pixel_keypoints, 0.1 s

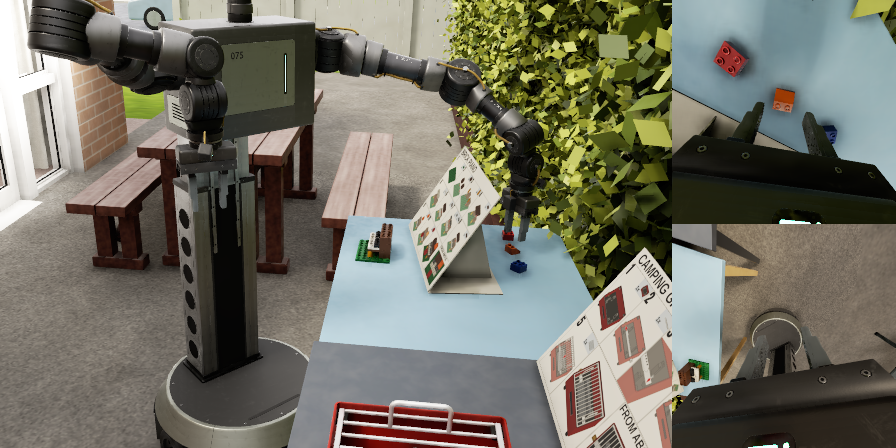R -256 -42 1296, -3 92 40, -92 14 -38, 46. L 511 24 1834, -3 92 40, 37 38 -85, 55. Base. Camera 804, 3 -92 -40

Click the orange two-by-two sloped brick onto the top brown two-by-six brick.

R370382500 L682455501685521501669506501 B500500500
